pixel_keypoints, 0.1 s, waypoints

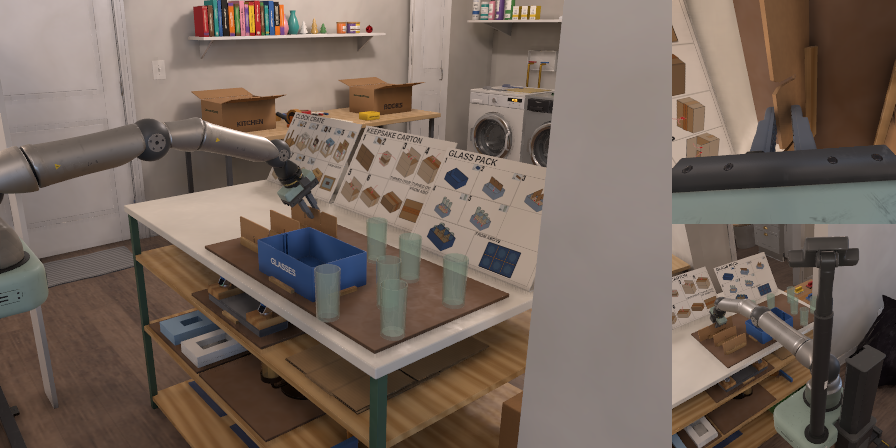R -68 -37 1792, 42 70 57, -67 67 -32, 16. Base. Camera 614, -1 -95 -32

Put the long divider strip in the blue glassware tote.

R457430498479470497473479499 B500500500
